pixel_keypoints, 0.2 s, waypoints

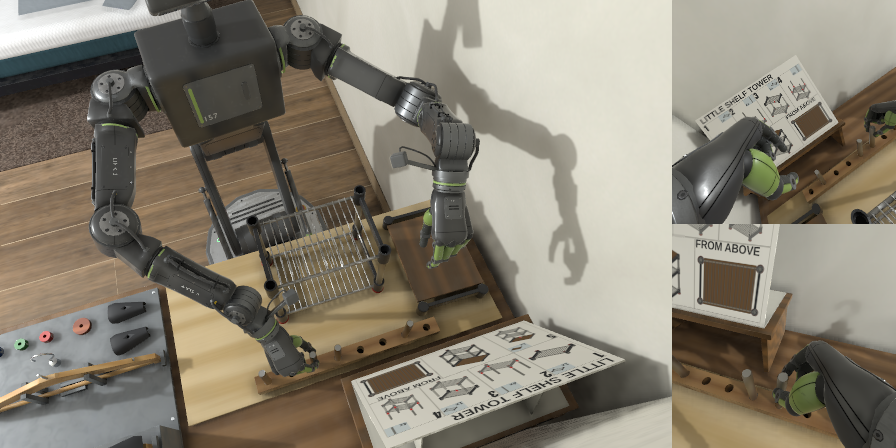R -53 305 1055, 50 28 82, 27 85 -45, 2, tips 15 35 124, 17 60 125, 7 44 63, -10 41 57, -22 40 52. L 180 56 906, -16 62 77, -16 -78 60, 21, tips 15 -22 124, 15 -72 125, 7 -43 74, -10 -40 66, -21 -39 59. Base. Camera 1208, -1 -47 -88

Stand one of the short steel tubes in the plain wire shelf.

R442683460473682463475692466t501515495i501486495m500501499r499501499l500501499 L611482500587527502593555498t500500500i500500500m500500500r500500499l501500500 B500500500
